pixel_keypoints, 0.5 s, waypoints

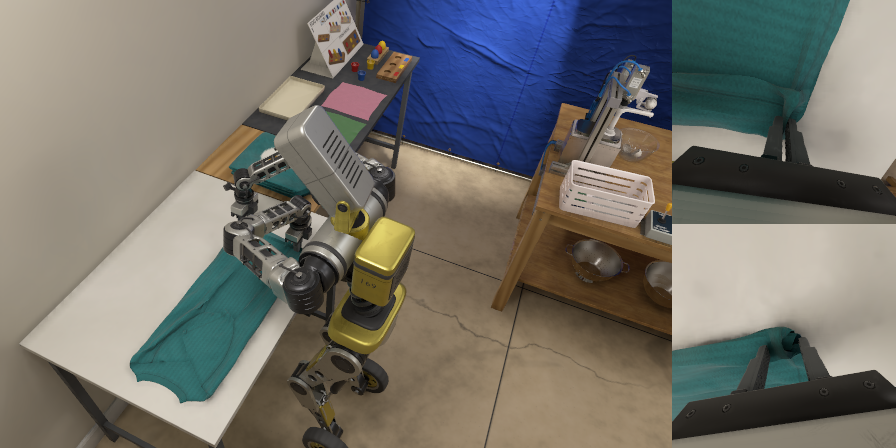R -334 2 1847, -7 74 67, 41 -59 70, 42. L -138 82 1786, -9 67 74, 41 -65 64, 6. Base. Camera 1385, 4 -68 -73

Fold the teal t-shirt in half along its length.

R408466504405511504414496503 L462499500464528502458538498 B500500500
